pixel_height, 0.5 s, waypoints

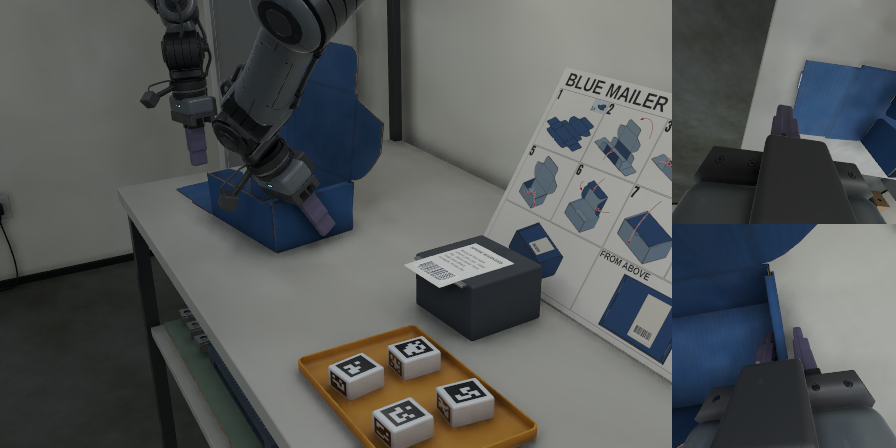R -49 480 1183, 47 85 24, 57 -9 -81, 27. L -287 466 1503, 4 100 -6, 56 -7 -82, 0. Base. Camera 511, -2 38 93, 100 4 0

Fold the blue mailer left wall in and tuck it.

R317225024501501497499 L203175010500500500501
